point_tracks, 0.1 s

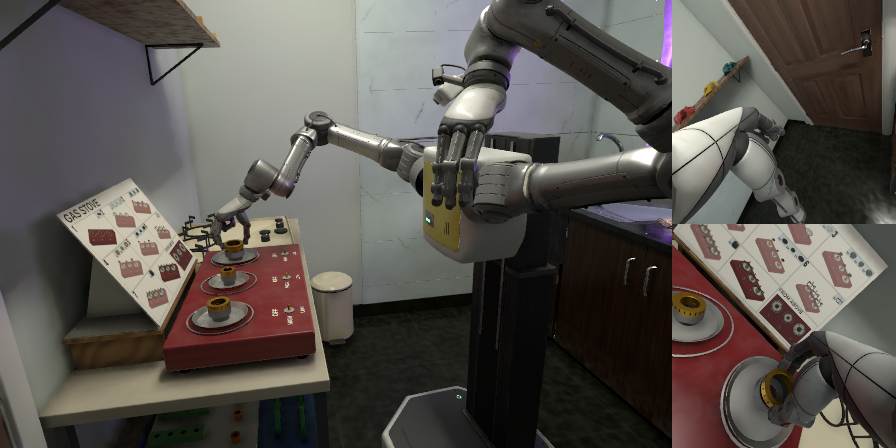R -319 57 1280, 2 93 36, -95 12 -28, 53, tips 13 14 134, 26 83 136, 7 84 135, -11 47 60. L 176 -52 600, 4 96 29, 53 -26 81, 104, tips 9 10 133, 25 -112 135, 6 -113 135, -11 -113 131. Base. Camera 535, -4 -96 -28
0: (228.1, 204.7, 1.237)
1: (244.1, 239.9, 1.290)
2: (220.2, 243.1, 1.270)
3: (0.013, 0.014, 0.134)
4: (0.026, 0.083, 0.136)
5: (0.007, 0.084, 0.135)
6: (-0.011, 0.047, 0.060)
10: (460.0, 101.2, 0.566)
11: (467.6, 179.7, 0.650)
12: (442.4, 196.1, 0.550)
13: (0.009, 0.010, 0.133)
14: (0.025, -0.112, 0.135)
15: (0.006, -0.113, 0.135)
16: (-0.011, -0.113, 0.131)
base: (0.000, 0.000, 0.000)

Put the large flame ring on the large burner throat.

0: (228.2, 205.9, 1.233)
1: (241.8, 241.2, 1.286)
2: (222.8, 243.7, 1.270)
3: (0.014, 0.030, 0.132)
4: (0.026, 0.075, 0.135)
5: (0.007, 0.076, 0.133)
10: (460.0, 101.2, 0.565)
11: (467.7, 179.7, 0.650)
12: (442.4, 196.2, 0.550)
